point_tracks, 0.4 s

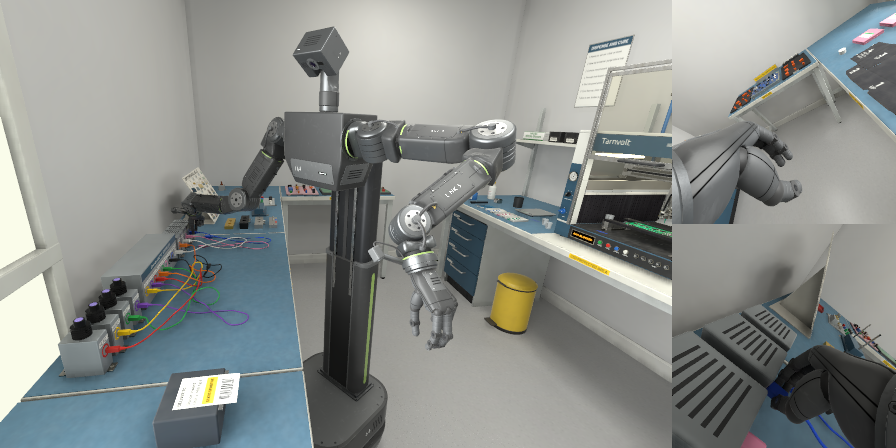R -685 36 1551, -14 94 32, -20 -34 92, 8, tips 12 30 104, 20 51 105, 6 51 106, -8 36 47, -18 35 43. L 157 201 575, -11 96 26, -50 -28 82, 26, tips 13 -20 104, 20 -59 106, 5 -59 105, -8 -34 56, -18 -33 50. Base. Camera 1394, 4 -95 -31
0: (192.8, 206.8, 1.512)
1: (192.1, 231.7, 1.538)
2: (193.3, 229.5, 1.564)
3: (0.012, 0.030, 0.104)
4: (0.020, 0.051, 0.105)
5: (0.006, 0.051, 0.106)
6: (-0.008, 0.036, 0.047)
7: (-0.018, 0.035, 0.043)
10: (436.2, 273.8, 0.544)
11: (414.2, 328.4, 0.594)
12: (432.6, 343.0, 0.557)
13: (0.013, -0.020, 0.104)
14: (0.020, -0.059, 0.106)
15: (0.005, -0.059, 0.105)
16: (-0.008, -0.034, 0.056)
17: (-0.018, -0.033, 0.050)
base: (0.000, 0.000, 0.000)

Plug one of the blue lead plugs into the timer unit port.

0: (190.0, 207.4, 1.506)
1: (189.5, 232.0, 1.534)
2: (190.3, 230.4, 1.553)
3: (0.020, 0.072, 0.073)
4: (0.016, 0.028, 0.093)
5: (0.003, 0.026, 0.090)
6: (-0.008, 0.037, 0.047)
7: (-0.018, 0.034, 0.044)
10: (435.9, 273.8, 0.544)
11: (414.0, 328.4, 0.594)
12: (432.4, 342.9, 0.557)
